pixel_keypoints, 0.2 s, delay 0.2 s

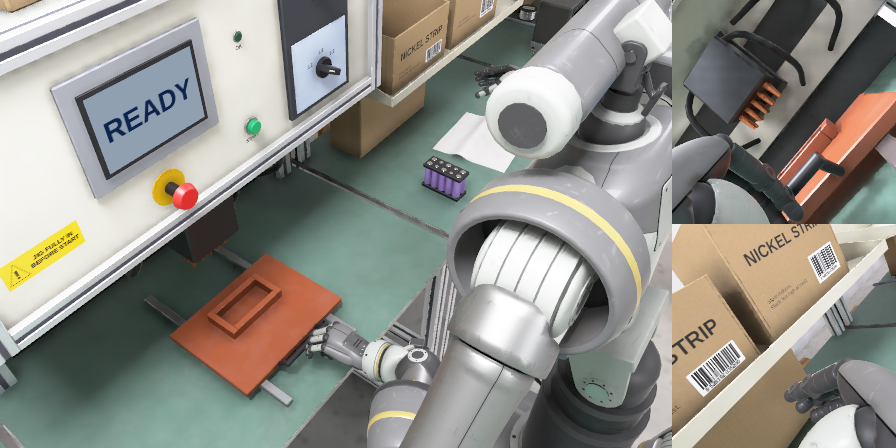R 309 -300 1272, -91 19 36, 18 -61 77, 81, tips 13 -10 103, 18 89 104, 3 90 105, -11 90 102, -24 88 86. L -25 221 1045, -56 41 72, 64 77 6, 5, tips 13 -30 104, 17 -48 105, 4 -47 105, -11 -49 102, -23 -51 91. Camera 915, -3 -72 -69

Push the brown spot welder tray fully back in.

R699267500 L490625537459663534448644533t500500500i500500500m499496502r500501500l500500500
